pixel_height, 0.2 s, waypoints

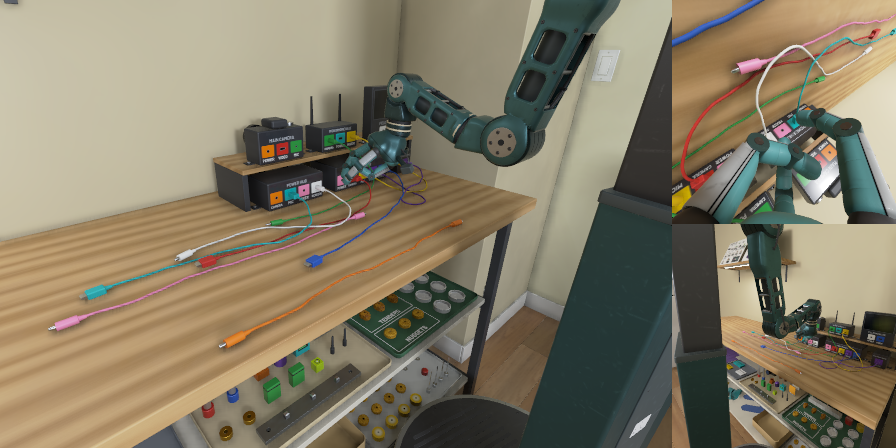R 39 282 870, -72 70 -3, -69 -72 -6, 37, tips 0 30 107, 22 13 152, -22 13 153. Base. Camera 370, 0 42 91, 100 -1 0

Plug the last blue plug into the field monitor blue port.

R339187086500476500501t500500499i499500500m499500499
